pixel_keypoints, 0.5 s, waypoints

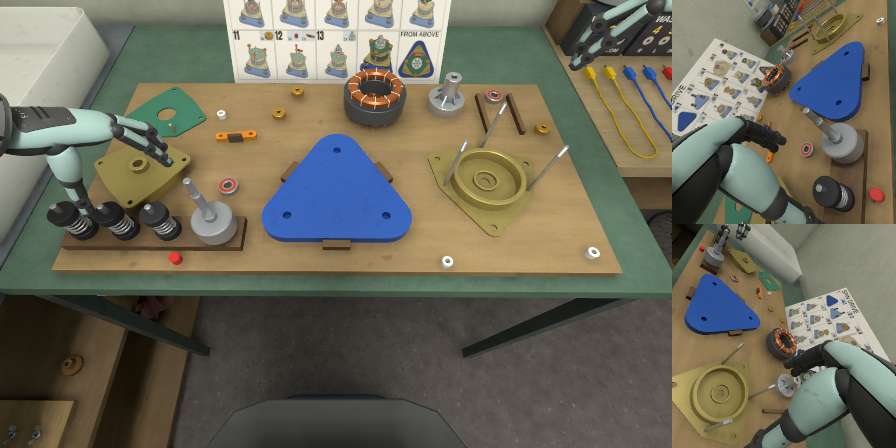R 303 -153 332, 0 49 87, -81 -51 28, 81, tips 13 -10 103, 18 89 104, 3 90 105. L -237 -49 363, 0 49 87, -65 66 -37, 81, tips 13 10 103, 20 -87 105, 5 -88 105. Base. Head 0 46. Camera 1240, 0 -49 -87

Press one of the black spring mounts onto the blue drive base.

R892099500t500500500i500500500m500500500 L236347604281486597329435557t500481501i500516501m500519500 B500500500
